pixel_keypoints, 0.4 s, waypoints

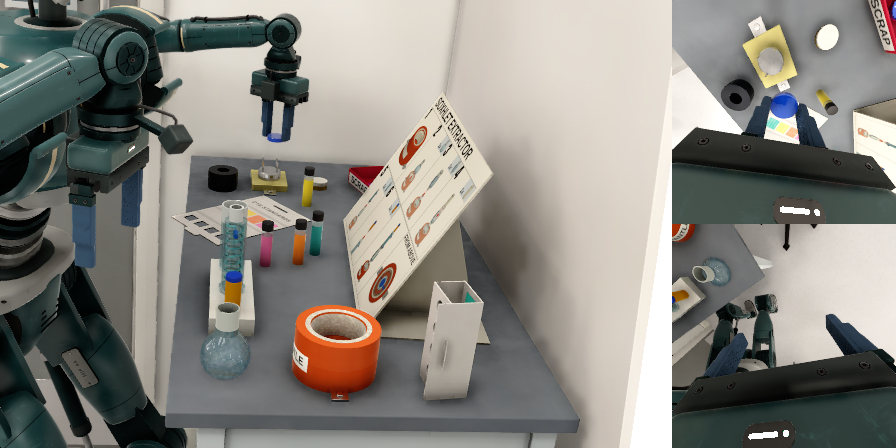R -256 12 1012, -11 92 39, -19 36 -91, 110. L -122 -188 1839, -10 92 38, 86 27 -43, 36. Base. Camera 1539, 10 -92 -39

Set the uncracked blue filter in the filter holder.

R275363500298484500249548501 L440276522447362525425357517 B500500500
